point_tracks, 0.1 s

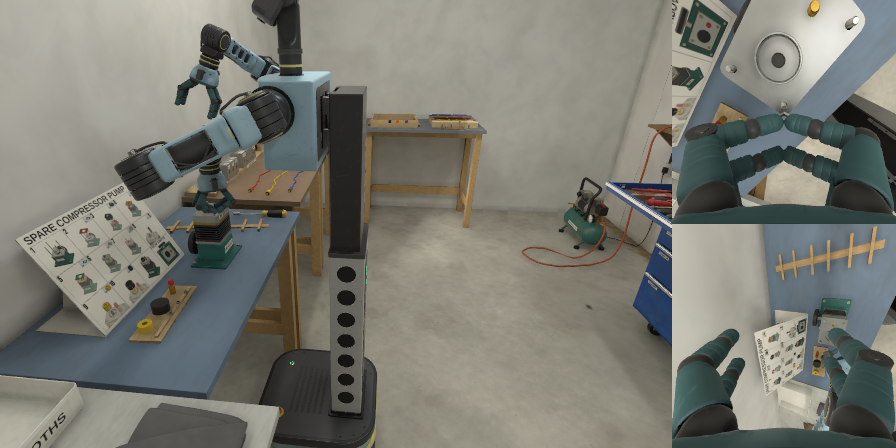R -449 -374 1280, -38 86 33, 92 39 4, 93, tips 18 -55 131, 19 55 131, -19 55 131, -19 -55 131. L -368 -31 1218, 0 91 42, 87 -21 45, 0, tips 19 8 109, 19 -8 109, -19 -6 108, -19 7 108. Base. Camera 667, 0 -91 -42
0: (205.9, 70.0, 1.240)
1: (179.2, 99.8, 1.278)
2: (212.0, 113.9, 1.282)
3: (0.018, -0.055, 0.131)
4: (0.019, 0.055, 0.131)
5: (-0.019, 0.055, 0.131)
6: (-0.019, -0.055, 0.131)
10: (209.7, 175.5, 1.168)
11: (218.3, 212.3, 1.222)
12: (211.6, 213.7, 1.213)
13: (0.019, 0.008, 0.109)
14: (0.019, -0.008, 0.109)
15: (-0.019, -0.006, 0.108)
16: (-0.019, 0.007, 0.108)
base: (0.000, 0.000, 0.000)

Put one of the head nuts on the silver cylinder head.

0: (205.9, 70.0, 1.240)
1: (179.2, 99.8, 1.278)
2: (212.1, 114.0, 1.282)
10: (209.8, 175.8, 1.169)
11: (218.3, 212.7, 1.223)
12: (211.8, 214.0, 1.214)
13: (0.019, 0.006, 0.108)
14: (0.019, -0.005, 0.106)
15: (-0.019, -0.005, 0.107)
16: (-0.019, 0.005, 0.107)
